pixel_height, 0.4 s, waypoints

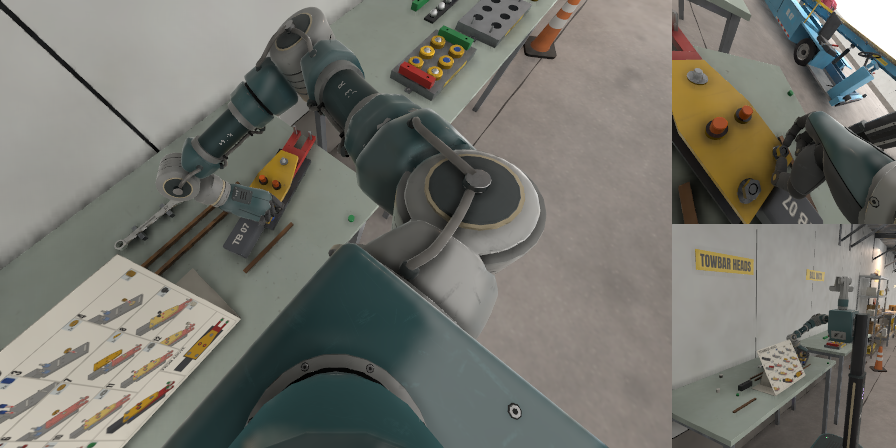R -184 589 256, 6 100 -3, 100 -6 -3, 9, tips 18 30 106, 19 63 108, 7 45 63, -10 43 56, -22 41 51. Base. Head -49 69. Camera 640, 0 93 36, 100 0 0

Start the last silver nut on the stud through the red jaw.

R266212052500500500508t499494501i498507500m500498509r500497508l501498506 B500500500 E500500
